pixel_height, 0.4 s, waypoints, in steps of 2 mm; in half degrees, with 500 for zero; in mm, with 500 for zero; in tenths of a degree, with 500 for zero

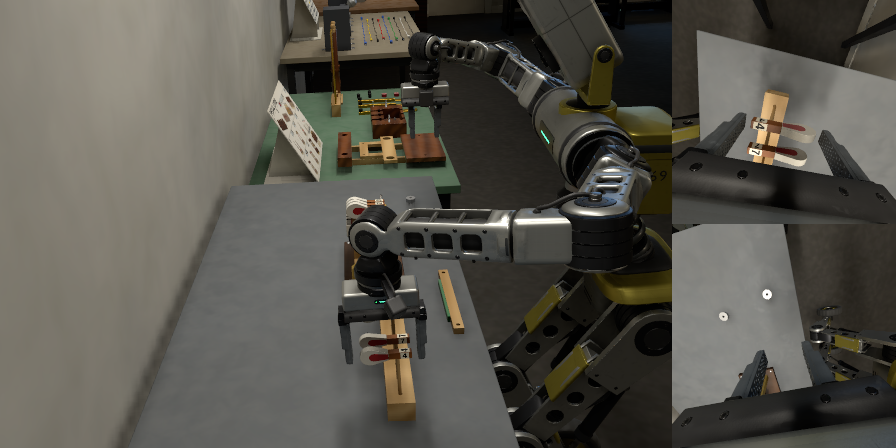R 188 520 1568, 0 100 0, 100 0 -1, 48. L 39 626 834, 4 100 -1, -100 4 1, 100. Base. Camera 1522, -3 43 90, 100 6 0

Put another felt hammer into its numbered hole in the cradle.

R424131501500500500500 L384351448500500500467 B501500500
